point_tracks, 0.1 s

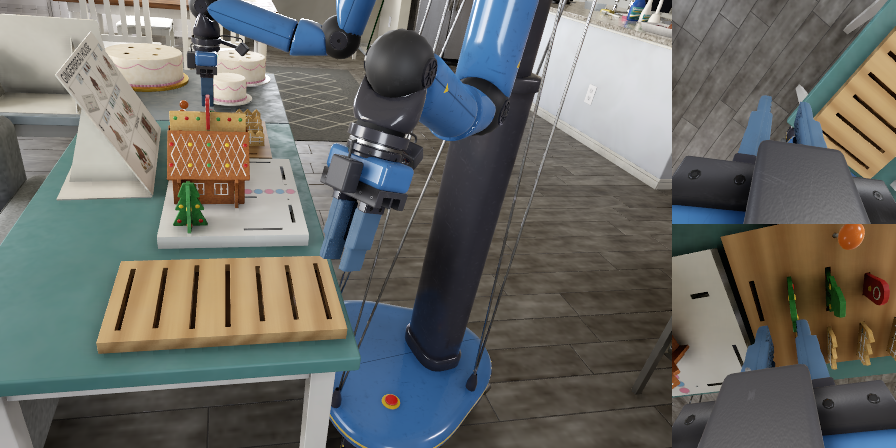R -324 -315 1280, -10 86 49, -20 -50 84, 26. L 7 36 600, -28 93 22, -63 -35 69, 26. Base. Camera 549, 9 -86 -50
0: (205.5, 49.4, 1.221)
1: (206.7, 101.2, 1.261)
2: (206.9, 95.8, 1.299)
10: (371.1, 156.1, 0.573)
11: (329.1, 246.2, 0.616)
12: (353.9, 261.5, 0.584)
base: (0.000, 0.000, 0.000)

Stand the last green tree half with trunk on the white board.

0: (206.8, 52.0, 1.234)
1: (208.3, 103.1, 1.275)
2: (208.6, 97.6, 1.314)
10: (371.1, 156.3, 0.573)
11: (329.1, 246.4, 0.616)
12: (353.9, 261.8, 0.584)
